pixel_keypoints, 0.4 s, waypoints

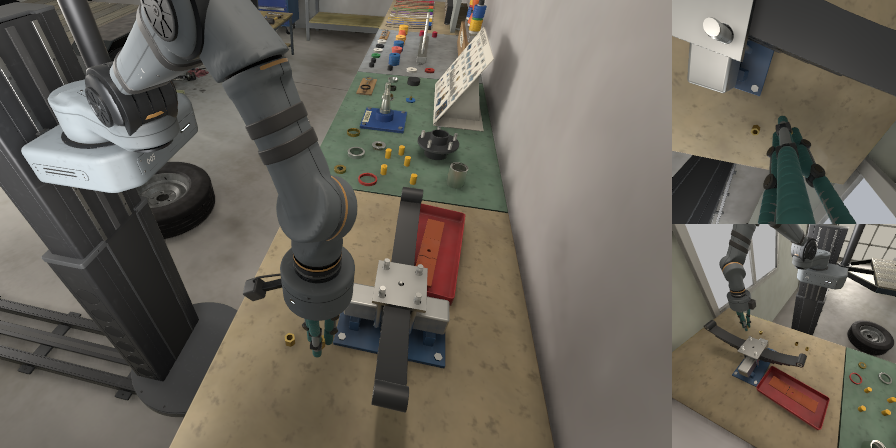R -29 199 612, -2 74 68, 77 44 -45, 17. Base. Camera 669, 2 -73 -68

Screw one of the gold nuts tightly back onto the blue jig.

R529546439515618438533623457
